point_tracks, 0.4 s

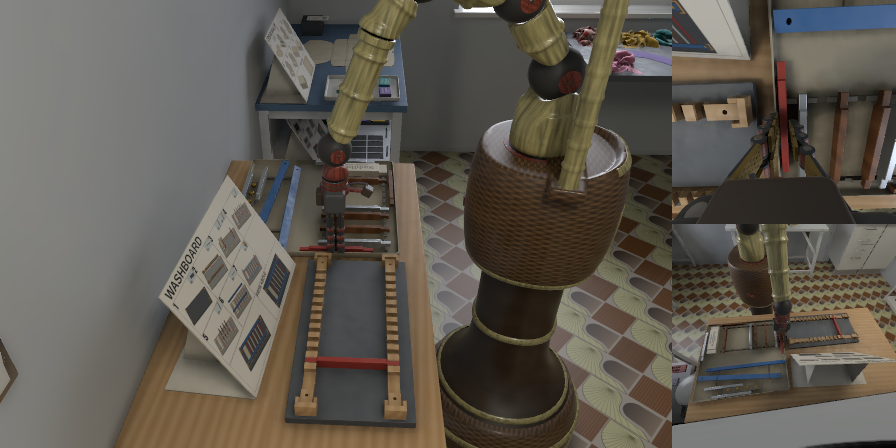R 0 50 1482, 1 81 59, 4 -59 81, 17. Base. Camera 950, -1 -81 -59
0: (334.4, 204.0, 1.411)
1: (334.8, 246.3, 1.467)
2: (335.4, 237.7, 1.496)
base: (0.000, 0.000, 0.000)

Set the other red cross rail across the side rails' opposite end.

0: (334.4, 204.0, 1.412)
1: (334.9, 244.3, 1.474)
2: (335.2, 239.6, 1.490)
